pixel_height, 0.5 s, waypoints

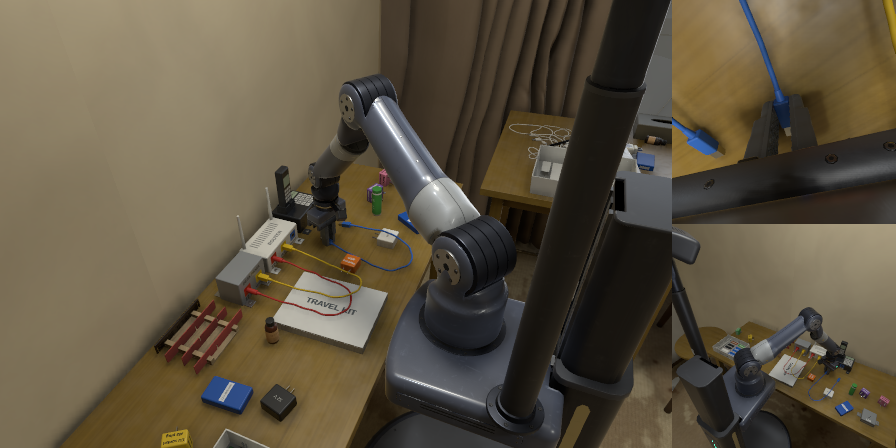R -60 879 1095, 0 100 0, -68 0 -73, 14. Base. Camera 894, -3 60 80, 100 4 0

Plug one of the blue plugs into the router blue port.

R316209122500482500486 B500500500
